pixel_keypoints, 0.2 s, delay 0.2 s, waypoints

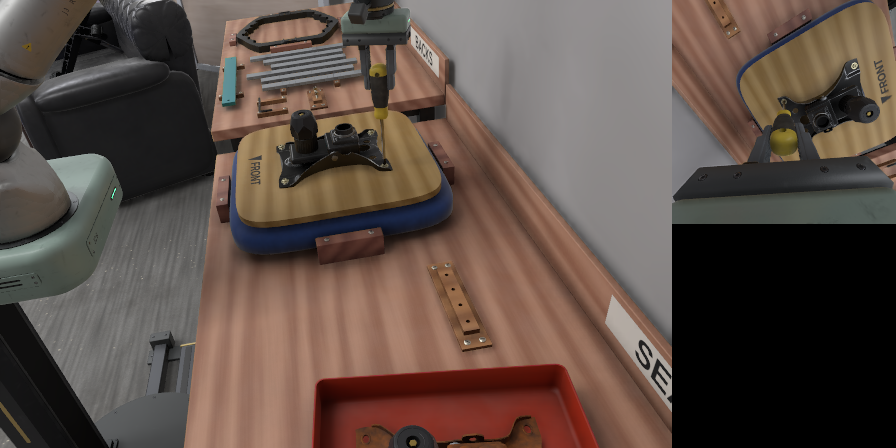R 79 -257 977, 11 81 58, -96 -7 27, 31. Base. Camera 624, -11 -81 -58

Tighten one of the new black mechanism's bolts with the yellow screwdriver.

R539187500548295490539284509 B500500500
